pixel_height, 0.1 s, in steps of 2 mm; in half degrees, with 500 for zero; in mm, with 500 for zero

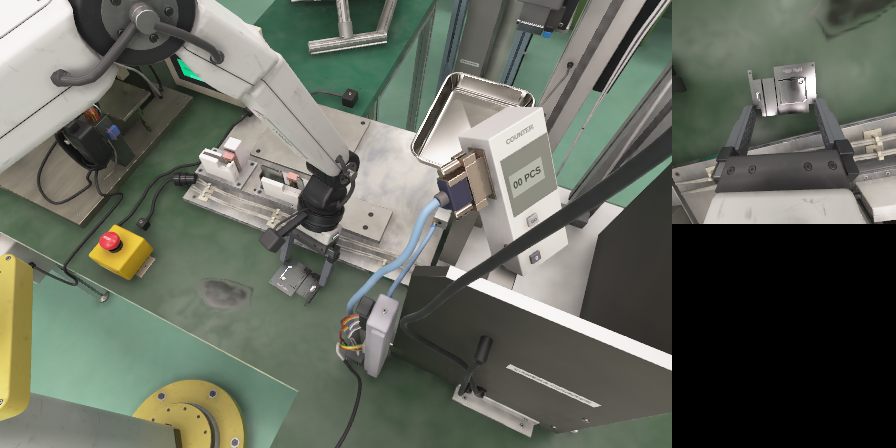R -79 635 288, -28 87 -41, -83 0 56, 68. Camera 1405, -4 87 50, 100 5 0

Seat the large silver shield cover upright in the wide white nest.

R304265384
